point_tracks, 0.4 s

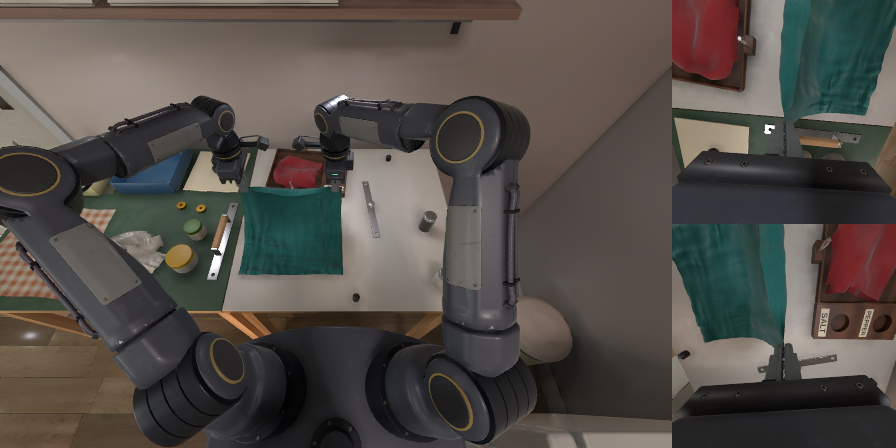R -2 -105 758, 0 54 84, 0 -84 54, 2. L -256 -104 757, 1 55 84, 1 84 -55, 2. Base. Head 0 57. Camera 716, 0 -54 -84
0: (334.3, 152.5, 0.657)
1: (334.4, 188.4, 0.752)
2: (334.4, 182.4, 0.764)
10: (228.3, 152.8, 0.657)
11: (242.2, 188.8, 0.751)
12: (243.6, 182.7, 0.763)
base: (0.000, 0.000, 0.000)
head: (-0.001, 0.994)

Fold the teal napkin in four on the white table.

0: (334.4, 152.2, 0.663)
1: (334.5, 187.4, 0.759)
2: (334.5, 181.9, 0.770)
10: (229.1, 152.5, 0.663)
11: (242.8, 187.8, 0.758)
12: (244.0, 182.3, 0.769)
head: (0.001, 0.993)
